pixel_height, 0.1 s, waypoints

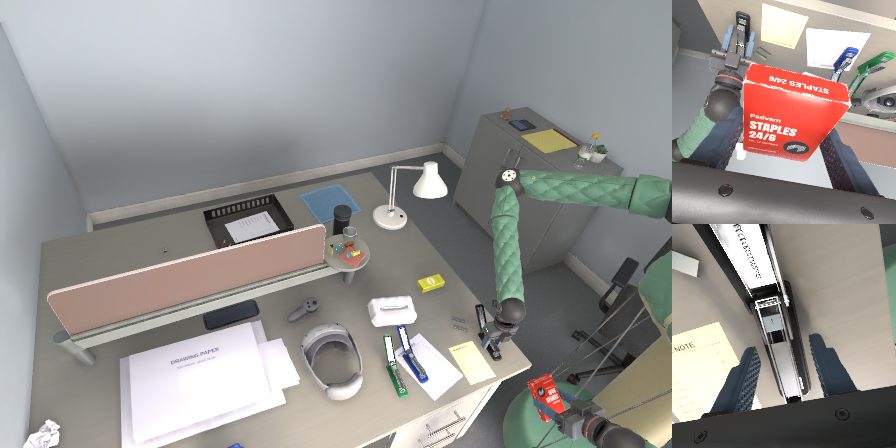R 673 1324 833, 0 100 0, 96 0 28, 47. L 665 1079 513, -33 53 78, -92 0 -39, 70. Base. Camera 1345, 5 68 74, 100 -7 0

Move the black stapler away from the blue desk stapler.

R494336067500500500500 L549398266500500500495 B500500500
